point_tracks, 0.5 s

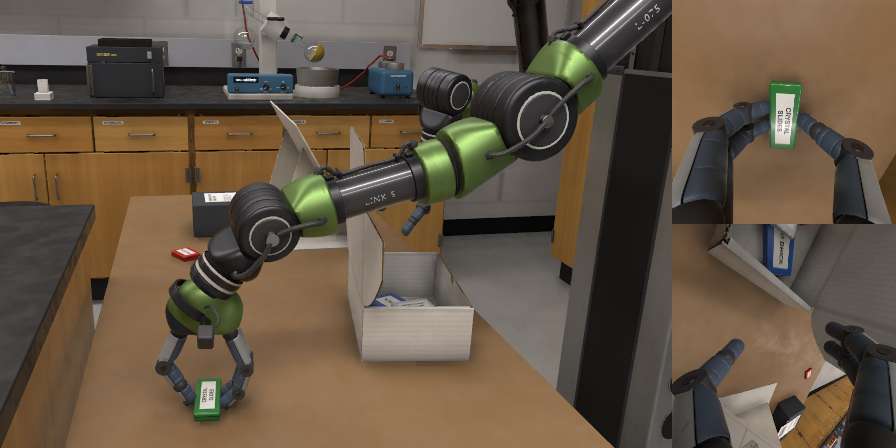R 105 -17 1198, -55 83 -9, -54 -43 -72, 89, tips 0 -54 146, 12 53 147, -12 52 146. L -160 211 830, -3 96 29, -99 1 -11, 28, tips 0 22 145, 12 -23 146, -12 -22 146. Base. Camera 464, 3 -96 -29
0: (428.9, 158.8, 1.208)
1: (407.0, 226.5, 1.237)
2: (378.2, 199.6, 1.158)
3: (0.000, -0.054, 0.146)
4: (0.012, 0.053, 0.147)
5: (-0.012, 0.052, 0.146)
10: (203.8, 303.6, 0.794)
11: (187.4, 392.6, 0.827)
12: (226.0, 391.3, 0.832)
13: (0.000, 0.022, 0.145)
14: (0.012, -0.023, 0.146)
15: (-0.012, -0.022, 0.146)
base: (0.000, 0.000, 0.000)

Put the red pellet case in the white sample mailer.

0: (410.3, 151.3, 1.241)
1: (379.1, 210.4, 1.289)
2: (384.2, 206.2, 1.180)
3: (0.000, -0.054, 0.145)
4: (0.012, 0.053, 0.146)
10: (202.7, 275.7, 0.783)
11: (192.7, 366.8, 0.817)
12: (218.9, 366.0, 0.820)
13: (0.000, 0.008, 0.140)
14: (0.012, -0.012, 0.143)
15: (-0.012, -0.009, 0.142)
